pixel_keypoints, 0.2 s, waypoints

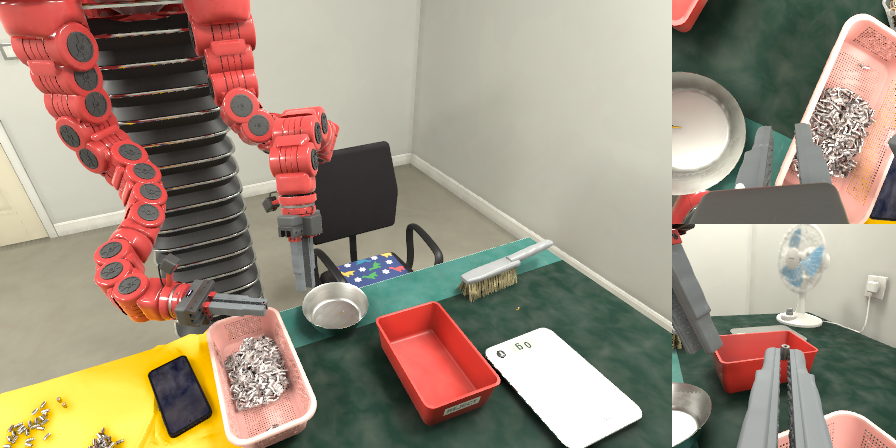R -134 146 689, 99 4 -15, -15 53 -83, 6. L -59 114 756, 8 98 18, -58 19 -79, 16. Camera 668, -4 -85 -53

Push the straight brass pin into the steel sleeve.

R360615500425617497421628503 L474501537480592542484581548
